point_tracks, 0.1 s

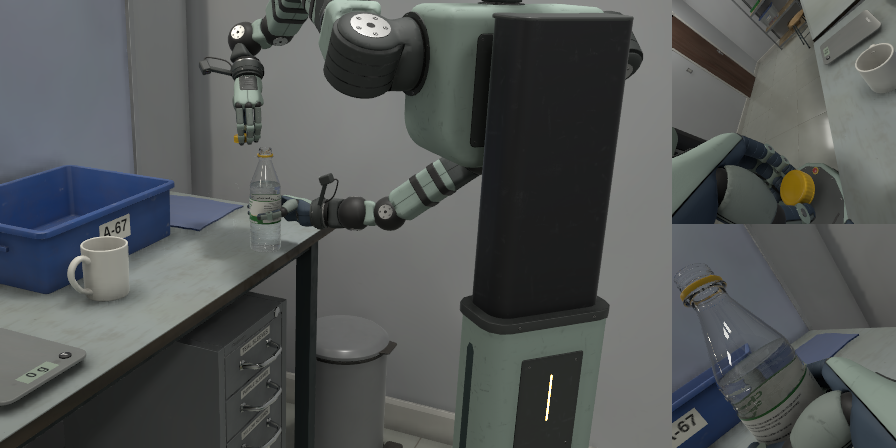R -161 -25 1649, -92 21 -33, -38 -29 88, 48, tips 12 7 103, 17 69 104, 4 68 105, -10 72 102. L -179 -169 1567, -2 95 31, -17 -30 94, 25, tips 13 -20 105, 18 -59 106, 3 -55 105, -10 -51 102. Camera 576, 2 -95 -31
0: (310.7, 199.5, 1.689)
1: (261.2, 215.6, 1.619)
2: (251.2, 206.4, 1.679)
3: (0.012, 0.007, 0.103)
4: (0.017, 0.069, 0.104)
5: (0.004, 0.068, 0.105)
6: (-0.010, 0.072, 0.102)
10: (241.6, 73.6, 1.530)
11: (242.2, 133.6, 1.588)
12: (243.5, 138.3, 1.546)
13: (0.013, -0.020, 0.105)
14: (0.018, -0.059, 0.106)
15: (0.003, -0.055, 0.105)
16: (-0.010, -0.051, 0.102)

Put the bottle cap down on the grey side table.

0: (310.5, 199.5, 1.689)
1: (262.1, 216.7, 1.612)
2: (250.0, 205.5, 1.685)
3: (0.012, -0.001, 0.104)
4: (0.017, 0.079, 0.105)
5: (0.004, 0.078, 0.105)
6: (-0.010, 0.082, 0.102)
10: (231.8, 75.3, 1.512)
11: (235.5, 136.9, 1.562)
12: (230.6, 139.9, 1.534)
13: (0.013, -0.027, 0.103)
14: (0.017, -0.053, 0.105)
15: (0.003, -0.054, 0.105)
16: (-0.010, -0.052, 0.102)
